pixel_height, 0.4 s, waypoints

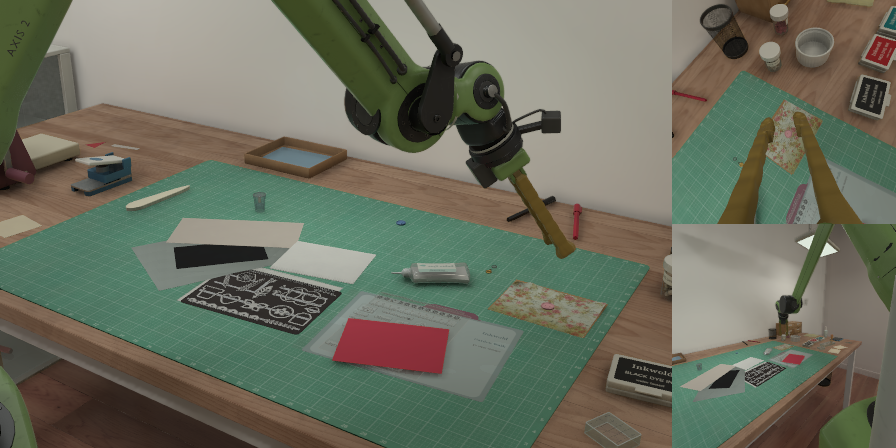R 304 481 1031, 56 82 8, 15 0 -99, 30. Camera 593, 0 41 91, 100 0 0

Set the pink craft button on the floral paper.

done
